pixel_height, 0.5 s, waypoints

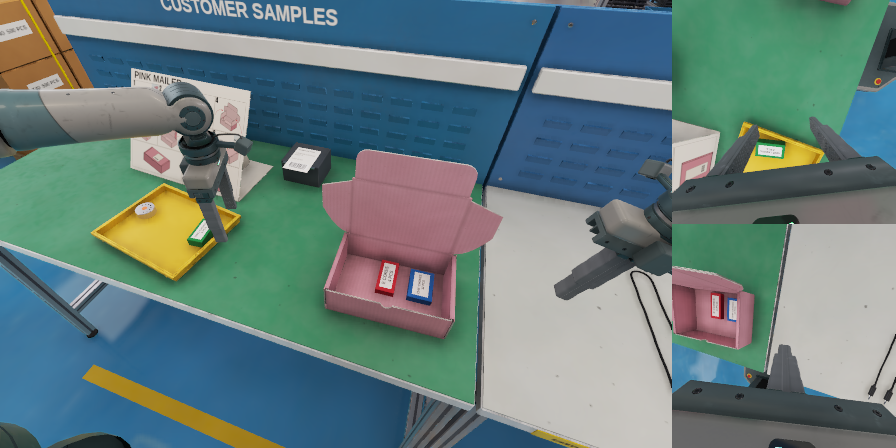R 378 448 292, -25 97 7, 92 26 -28, 0. L -248 500 510, 0 100 0, 4 0 -100, 94. Base. Head 14 45. Camera 609, 0 71 70, 100 0 0

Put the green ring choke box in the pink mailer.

L196217071501531500500 B500500500
